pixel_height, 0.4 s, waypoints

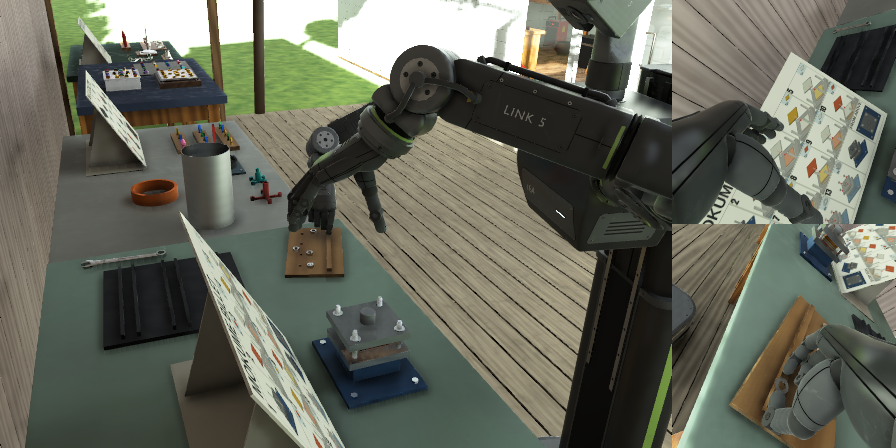R -17 604 1255, 0 100 0, 2 0 -100, 11, tips 15 22 91, 14 57 92, 6 36 62, -8 34 55, -19 34 49. L 4 306 664, 0 100 0, 98 0 -20, 81, tips 13 10 103, 18 -89 104, 3 -90 105, -11 -90 102, -24 -88 86. Base. Camera 619, 0 42 91, 100 0 0

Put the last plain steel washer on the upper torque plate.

R328231015500500500499t500500500i500500500m500500499r500501499l500500500 L338221313 B500500500
